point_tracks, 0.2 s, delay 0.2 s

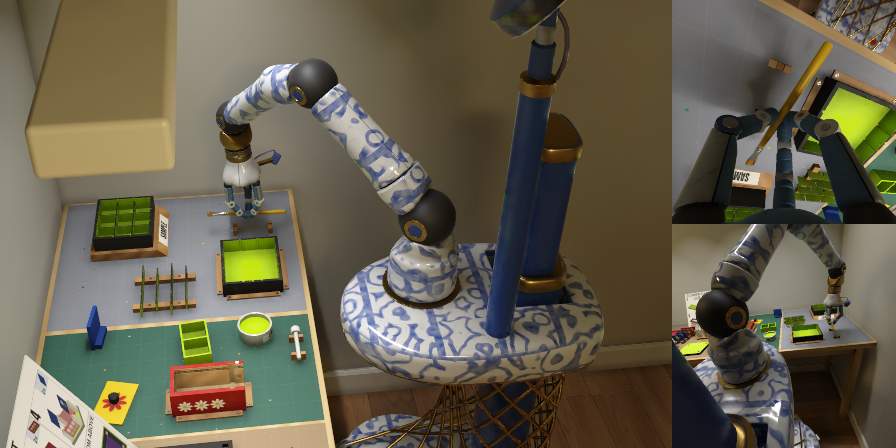R -209 -30 2127, 8 83 56, -2 56 -83, 4, tips 0 -16 147, 6 4 146, -6 4 146. Base. Camera 1331, 1 -80 -60
0: (240.0, 166.9, 2.061)
1: (247.5, 207.8, 2.137)
2: (246.5, 213.2, 2.117)
3: (0.000, -0.016, 0.147)
4: (0.006, 0.004, 0.146)
5: (-0.006, 0.004, 0.146)
base: (0.000, 0.000, 0.000)

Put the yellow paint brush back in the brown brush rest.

0: (247.6, 180.4, 2.091)
1: (250.6, 219.1, 2.171)
2: (251.1, 224.0, 2.155)
3: (0.000, -0.005, 0.142)
4: (-0.006, -0.003, 0.139)
5: (0.005, -0.003, 0.139)
